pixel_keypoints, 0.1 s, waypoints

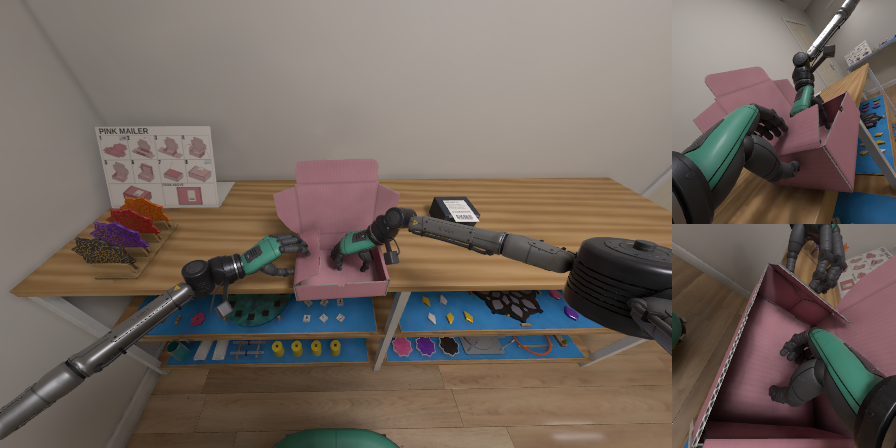R 44 126 653, 0 73 69, -99 -12 12, 52, tips 14 13 124, 21 80 126, 4 80 125, -13 81 122, -27 83 109. L -100 98 587, 63 29 72, -58 79 19, 52, tips 15 -14 124, 22 -80 125, 4 -80 125, -13 -80 122, -28 -83 109. Base. Head 0 37. Camera 547, 0 -75 -67

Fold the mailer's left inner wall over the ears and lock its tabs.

R516526515524569514505565511t497507500i501501500m500500500l500499500 L428526528454563520473539521t500500500i499500500r500500500l500501500 B500500500 E500500
